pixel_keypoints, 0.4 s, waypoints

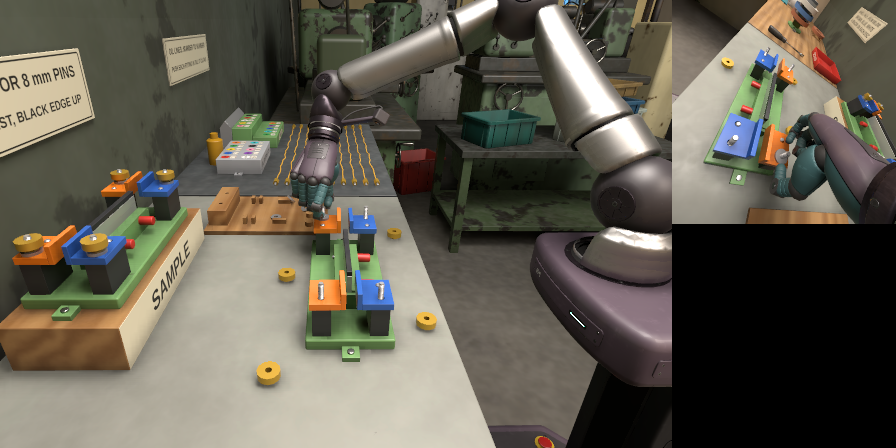R -23 -17 777, -1 90 44, -24 42 -87, 20, tips 16 22 107, 17 72 108, 6 44 74, -10 41 65, -21 39 59. Base. Camera 408, 1 -90 -44

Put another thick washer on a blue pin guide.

R466373548473458543463469548t500499500i500500500r500499500l500500501 B500500500
